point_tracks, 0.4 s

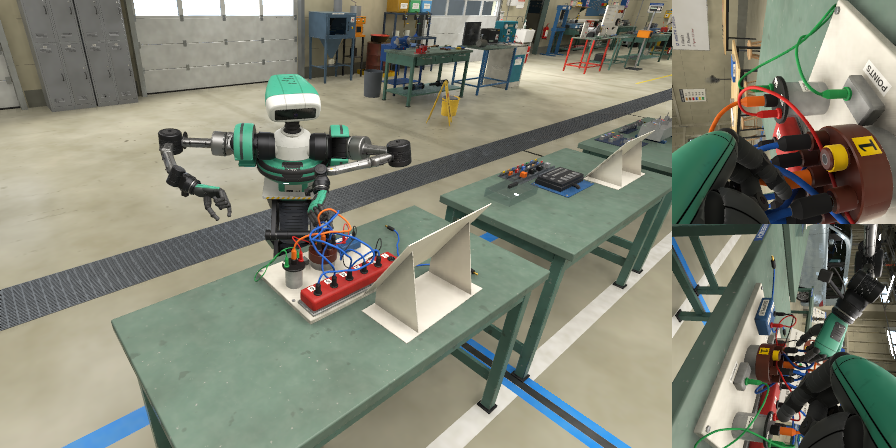R -415 -31 1554, 42 88 -24, 87 -31 38, 15, tips 15 26 124, 15 69 125, 6 43 74, -10 40 66, -21 39 59. L -34 15 1559, 51 86 -6, 64 -34 69, 14, tips 15 -26 124, 15 -67 125, 6 -44 74, -10 -41 66, -21 -39 60. Base. Camera 917, 4 -88 -48
0: (210.2, 186.5, 1.583)
1: (217.0, 216.0, 1.548)
2: (226.3, 213.0, 1.561)
3: (0.015, 0.026, 0.124)
4: (0.015, 0.069, 0.125)
5: (0.006, 0.043, 0.074)
6: (-0.010, 0.040, 0.066)
7: (-0.021, 0.039, 0.059)
10: (309.1, 199.1, 1.566)
11: (328.9, 225.4, 1.570)
12: (322.8, 228.6, 1.547)
13: (0.015, -0.026, 0.124)
14: (0.015, -0.067, 0.125)
15: (0.006, -0.044, 0.074)
16: (-0.010, -0.041, 0.066)
17: (-0.021, -0.039, 0.060)
base: (0.000, 0.000, 0.000)

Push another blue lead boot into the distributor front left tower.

0: (210.2, 186.5, 1.583)
1: (216.9, 216.0, 1.548)
2: (226.3, 213.1, 1.561)
4: (0.014, 0.069, 0.125)
5: (0.006, 0.044, 0.074)
6: (-0.010, 0.040, 0.065)
10: (309.3, 198.6, 1.563)
11: (328.5, 225.2, 1.568)
12: (323.1, 228.1, 1.548)
13: (0.015, -0.031, 0.124)
14: (0.015, -0.064, 0.125)
